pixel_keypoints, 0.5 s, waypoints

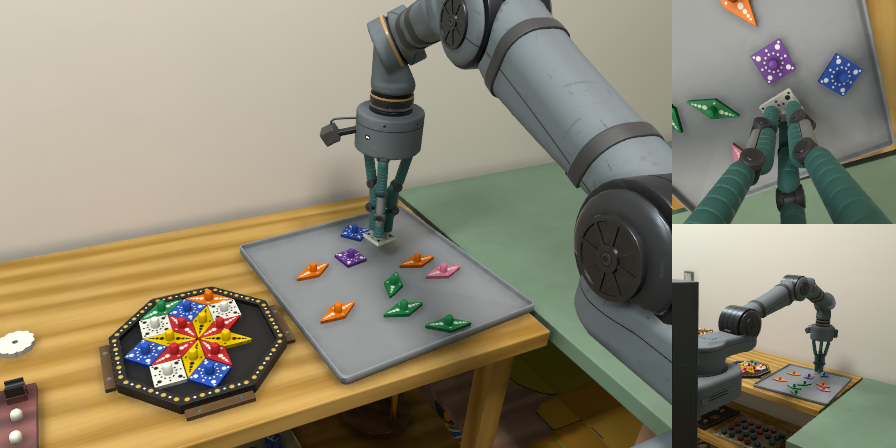R 72 2 960, -4 86 51, -74 -37 57, 11. Base. Camera 535, 3 -87 -49

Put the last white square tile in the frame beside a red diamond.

R472459338476579347465567350
